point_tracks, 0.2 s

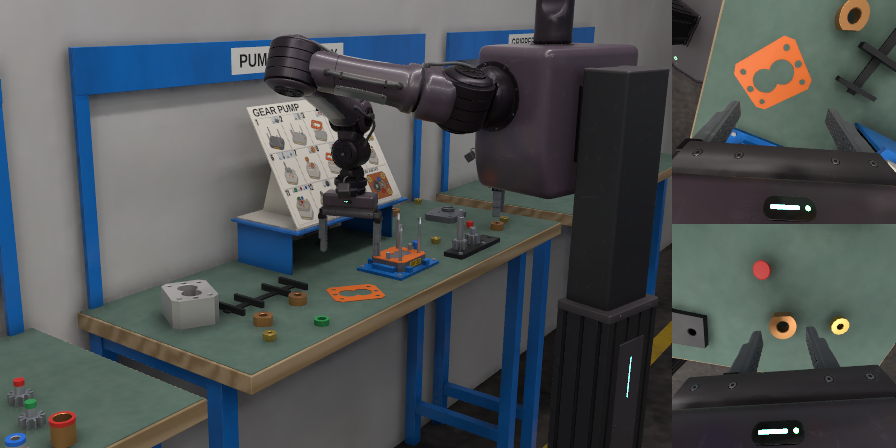R 449 -39 2264, 0 97 26, 34 -24 91, 52. L 29 51 1760, -1 97 26, -96 -8 25, 104. Base. Camera 1444, 1 -97 -26
0: (499.6, 166.4, 2.233)
1: (495.0, 212.1, 2.231)
2: (499.2, 206.2, 2.296)
10: (349.5, 192.1, 1.729)
11: (320.9, 244.1, 1.775)
12: (376.8, 249.0, 1.744)
base: (0.000, 0.000, 0.000)

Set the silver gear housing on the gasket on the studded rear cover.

0: (499.5, 166.5, 2.232)
1: (494.9, 212.1, 2.231)
2: (499.1, 206.2, 2.296)
10: (334.6, 192.3, 1.686)
11: (305.0, 246.5, 1.726)
12: (363.3, 249.9, 1.706)
